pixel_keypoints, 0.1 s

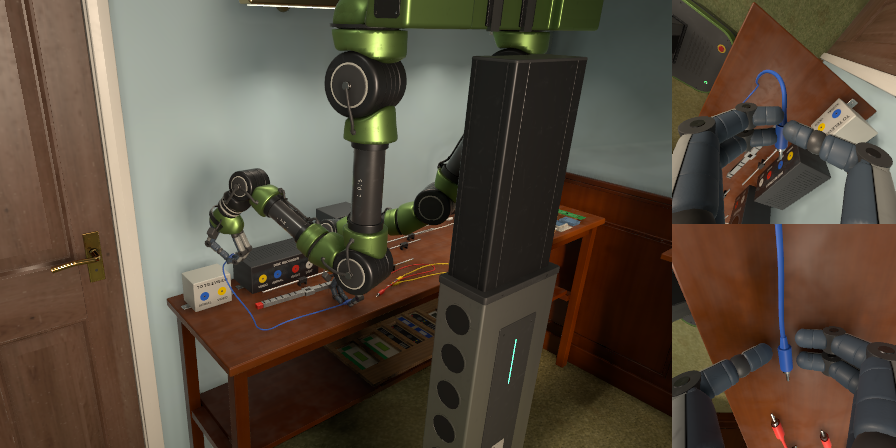R 33 249 1607, 1 94 34, -63 -26 73, 20, tips 0 -19 130, 12 18 131, -12 18 131. L -278 97 1345, -3 91 42, -93 -18 32, 1, tips 0 8 126, 12 -9 130, -12 -12 131. Base. Camera 820, 2 -93 -37

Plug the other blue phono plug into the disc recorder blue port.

R510566500513622502507616498t500505500i500495500m500495500 L390491500390553499395555501t500480483i500519487m500522485 B500500500
